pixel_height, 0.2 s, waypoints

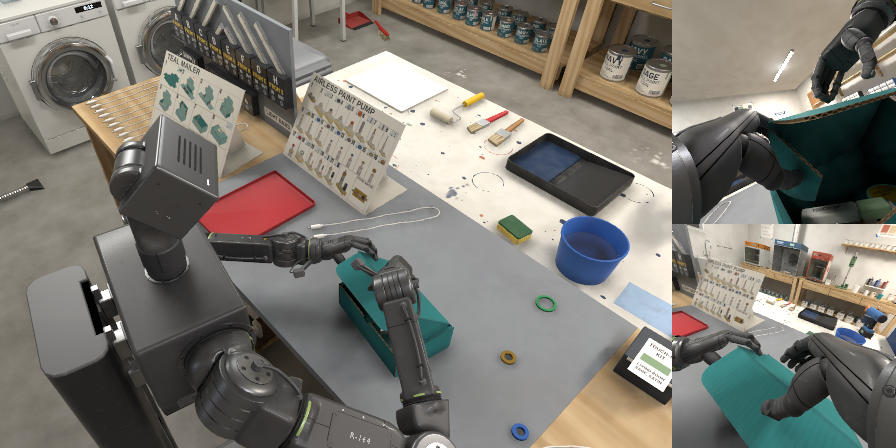R 95 875 745, -34 86 38, 64 -8 77, 56, tips 13 5 104, 18 73 105, 3 74 105, -10 74 102, -23 75 92. L 70 944 844, 80 53 -27, -59 76 -26, 40, tips 13 -13 104, 18 -66 106, 4 -66 105, -11 -66 102, -23 -68 92. Base. Camera 1089, 0 69 72, 100 0 0

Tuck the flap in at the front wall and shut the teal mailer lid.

R370272190497499502499t500501500i500500499r500500500l500500500 L366263144500500500485t501499500i499504499m500501500r500500501l500500500 B500500500
